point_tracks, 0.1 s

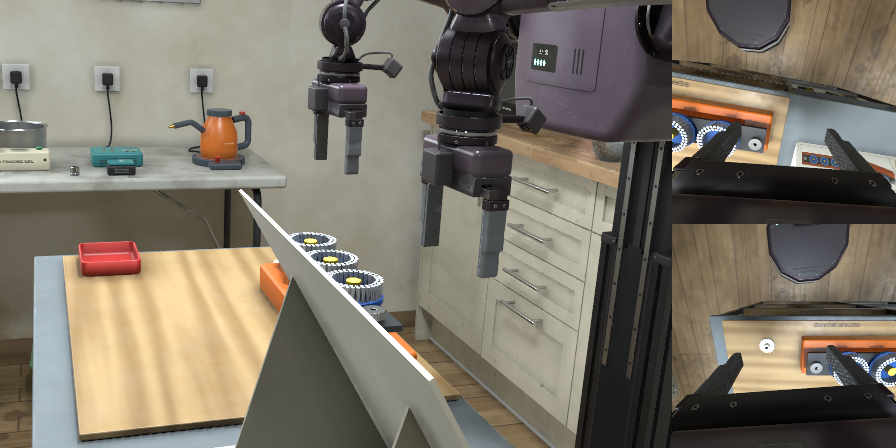R -1 -102 1346, -5 97 25, 40 25 -88, 110. L 135 29 949, -5 97 25, 40 25 -88, 110. Base. Camera 435, 5 -97 -25
0: (338.2, 81.1, 1.316)
1: (318.5, 150.9, 1.404)
2: (351.8, 166.0, 1.289)
10: (465.8, 141.7, 0.919)
11: (489.4, 266.2, 0.892)
12: (427.2, 233.7, 1.006)
base: (0.000, 0.000, 0.000)

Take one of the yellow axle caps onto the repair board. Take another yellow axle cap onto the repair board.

0: (338.2, 81.1, 1.316)
1: (318.5, 150.9, 1.403)
2: (351.7, 166.0, 1.289)
10: (465.9, 141.8, 0.919)
11: (489.5, 266.4, 0.892)
12: (427.3, 233.9, 1.006)
base: (0.025, 0.035, -0.048)
